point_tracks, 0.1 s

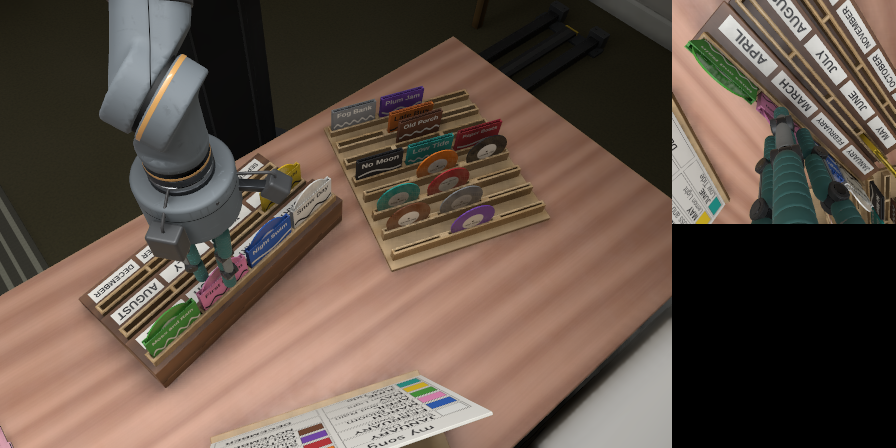R -147 54 724, 0 54 84, -74 -56 36, 26. Base. Camera 764, 0 -54 -84
0: (197.1, 213.1, 0.622)
1: (228.9, 277.7, 0.715)
2: (204.1, 255.9, 0.732)
base: (0.000, 0.000, 0.000)

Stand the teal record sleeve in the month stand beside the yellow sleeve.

0: (196.9, 212.7, 0.622)
1: (228.7, 277.3, 0.715)
2: (203.9, 255.5, 0.731)
